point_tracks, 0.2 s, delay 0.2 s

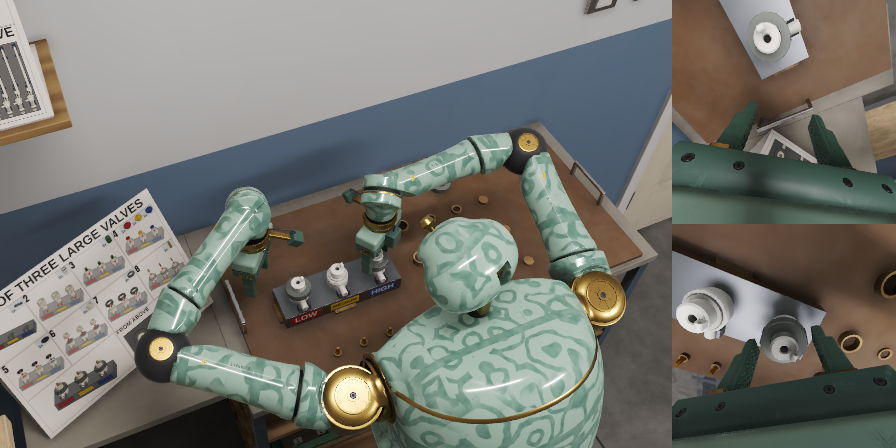R 86 72 1557, -2 63 77, 53 -65 54, 64. L -159 108 1460, 0 63 78, -25 75 -61, 62. Base. Camera 1348, 1 -63 -78
0: (378.2, 220.9, 1.464)
1: (364.9, 269.6, 1.534)
2: (384.4, 243.4, 1.579)
10: (251.1, 240.3, 1.366)
11: (249.5, 292.9, 1.435)
12: (262.5, 260.3, 1.485)
base: (0.000, 0.000, 0.000)

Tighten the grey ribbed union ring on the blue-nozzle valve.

0: (378.4, 221.0, 1.464)
1: (369.9, 263.4, 1.545)
2: (380.0, 249.7, 1.568)
10: (251.1, 240.3, 1.366)
11: (249.6, 292.9, 1.435)
12: (262.6, 260.3, 1.485)
